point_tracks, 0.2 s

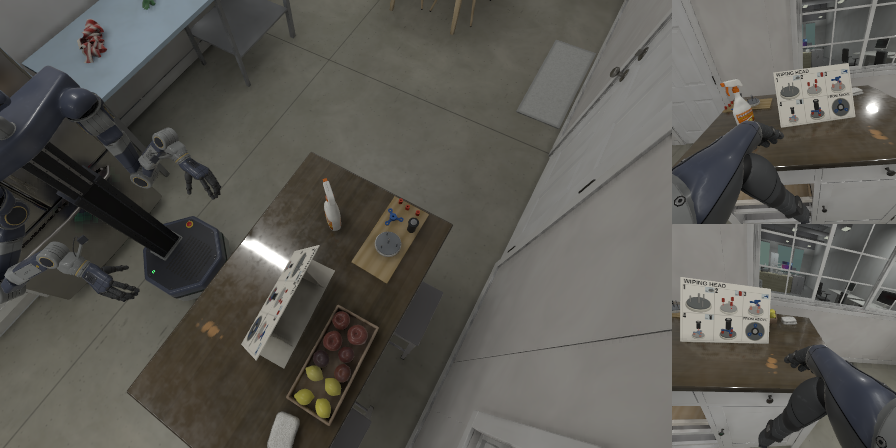R -734 197 1269, 52 16 84, 58 65 -49, 96, tips 15 -12 123, 21 106 124, 4 106 125, -13 107 122, -28 104 102. L -525 -117 1389, 4 84 54, -93 -16 31, 96, tips 15 12 123, 21 -106 124, 4 -106 125, -13 -107 122, -28 -104 102. Base. Camera 1425, -6 -39 -92
0: (92.5, 277.1, 1.169)
1: (124.4, 266.8, 1.298)
2: (134.2, 290.4, 1.241)
3: (0.015, -0.012, 0.123)
4: (0.021, 0.106, 0.124)
5: (0.004, 0.106, 0.125)
6: (-0.013, 0.107, 0.122)
7: (-0.028, 0.104, 0.102)
10: (192.7, 164.4, 1.323)
11: (188.5, 190.9, 1.407)
12: (212.7, 195.1, 1.371)
13: (0.015, 0.012, 0.123)
14: (0.021, -0.106, 0.124)
15: (0.004, -0.106, 0.125)
16: (-0.013, -0.107, 0.122)
17: (-0.028, -0.104, 0.102)
base: (0.000, 0.000, 0.000)

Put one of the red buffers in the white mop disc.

0: (92.7, 276.8, 1.169)
1: (124.6, 266.6, 1.298)
2: (134.4, 290.1, 1.241)
10: (192.8, 164.2, 1.324)
11: (188.6, 190.8, 1.407)
12: (212.9, 194.9, 1.371)
base: (0.008, 0.042, -0.013)
